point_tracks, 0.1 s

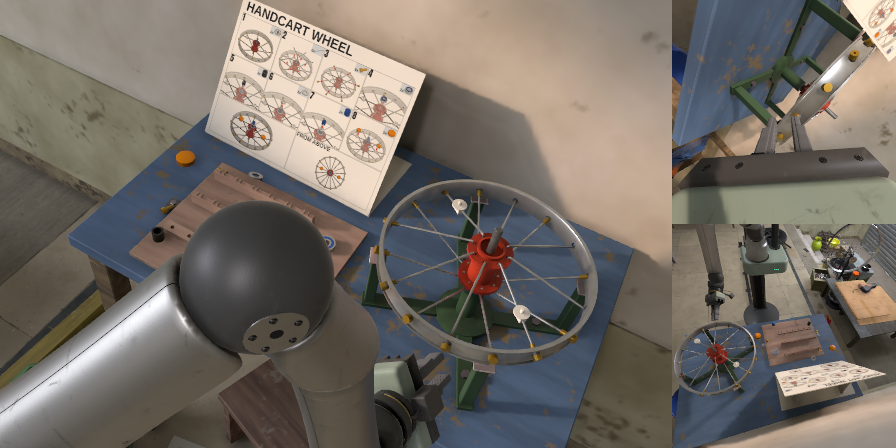R 136 196 896, 55 -26 79, -31 -95 -9, 20. Camera 916, 9 -66 -75
0: (392.7, 412.4, 0.801)
1: (440.5, 383.3, 0.898)
2: (431.7, 355.3, 0.894)

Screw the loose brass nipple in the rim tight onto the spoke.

0: (395.9, 427.7, 0.813)
1: (441.5, 378.5, 0.905)
2: (432.2, 354.1, 0.892)
